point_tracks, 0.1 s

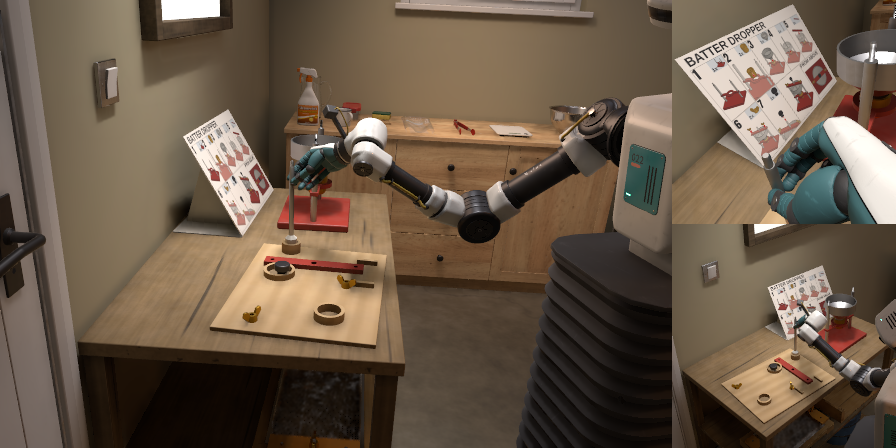R -100 -108 1378, -74 67 9, -21 -36 91, 5, tips 15 37 124, 21 59 126, 4 56 125, -13 51 122, -27 53 109. Base. Camera 595, 5 -93 -36
0: (330.1, 144.4, 1.367)
1: (294.1, 179.8, 1.367)
2: (292.6, 176.8, 1.390)
3: (0.015, 0.037, 0.124)
4: (0.021, 0.059, 0.126)
5: (0.004, 0.056, 0.125)
6: (-0.013, 0.051, 0.122)
7: (-0.027, 0.053, 0.109)
base: (0.000, 0.000, 0.000)

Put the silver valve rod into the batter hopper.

0: (331.0, 133.3, 1.357)
1: (294.4, 168.6, 1.359)
2: (293.2, 166.3, 1.378)
3: (0.017, 0.054, 0.117)
4: (0.020, 0.046, 0.121)
5: (0.004, 0.050, 0.122)
7: (-0.027, 0.054, 0.109)
